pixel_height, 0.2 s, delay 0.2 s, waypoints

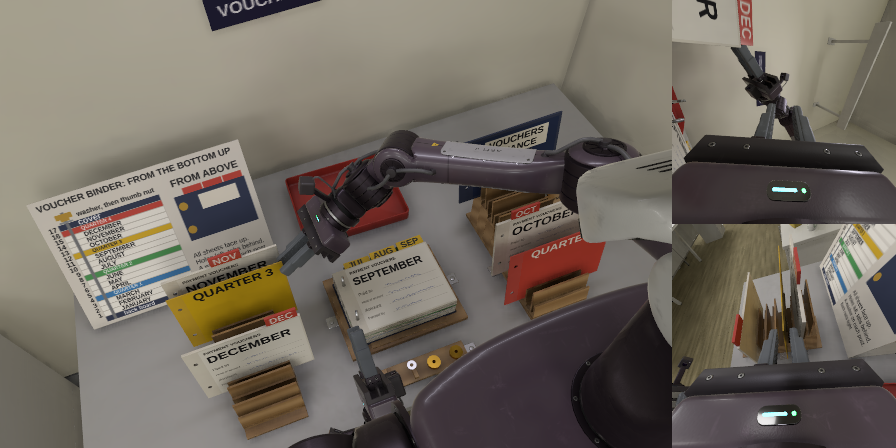R -160 817 493, -74 56 -36, -33 17 93, 16. L -38 818 350, -27 -57 77, 19 -82 -54, 25. Base. Camera 1034, -7 82 57, 100 9 0

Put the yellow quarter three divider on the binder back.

R280269207500500500484 L356335216499501501500 B501499500
